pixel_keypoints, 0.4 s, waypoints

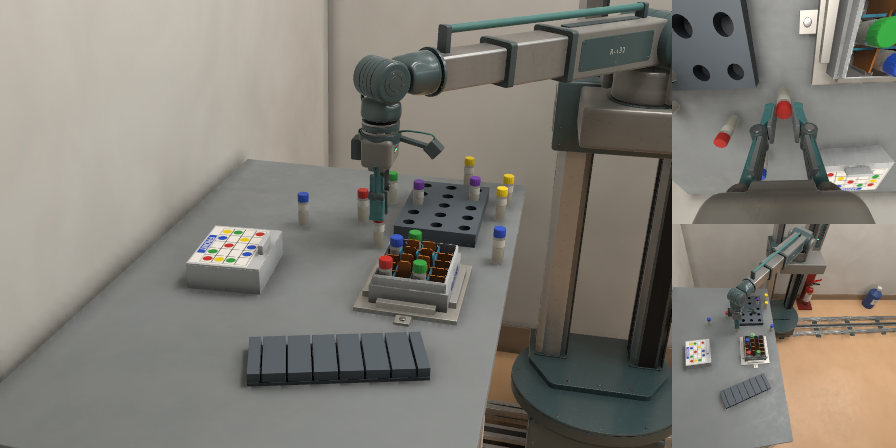R 74 -27 1413, 0 91 42, -27 40 -88, 19. Base. Camera 635, 0 -91 -41

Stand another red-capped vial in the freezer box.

R547319470548418470543428473
